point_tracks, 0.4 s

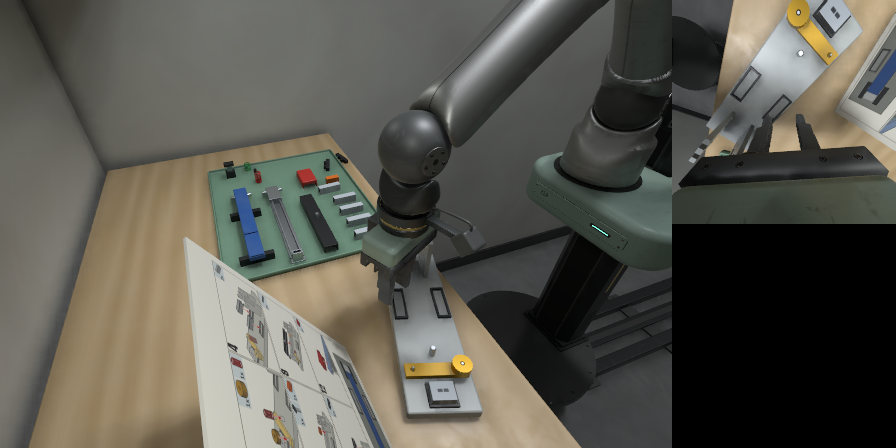R 86 91 530, 1 78 63, -67 47 -57, 33. Camera 469, -2 -78 -62
0: (402.5, 221.5, 0.455)
1: (403.9, 275.5, 0.546)
2: (382.7, 296.3, 0.515)

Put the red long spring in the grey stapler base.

0: (350.2, 185.0, 0.526)
1: (356.9, 236.7, 0.619)
2: (337.8, 254.1, 0.587)
